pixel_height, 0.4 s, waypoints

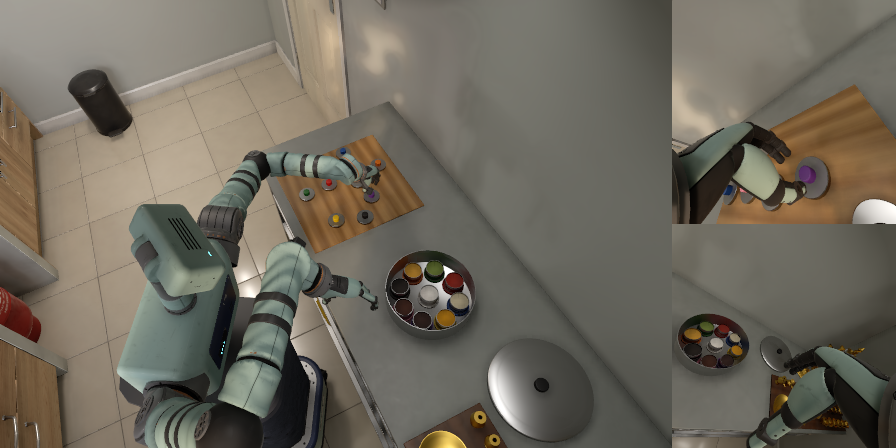R -53 865 392, 0 100 0, 100 0 -8, 81, tips 13 -10 103, 18 89 104, 3 90 105. L 7 1168 938, -1 100 0, -58 0 -81, 35, tips 13 -16 104, 18 -63 105, 4 -63 105. Base. Camera 1232, -8 82 56, 100 9 0

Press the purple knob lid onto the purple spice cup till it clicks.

R348301367500500500500 L371192031500500500492t500496500i500503500m500505500 B500500500
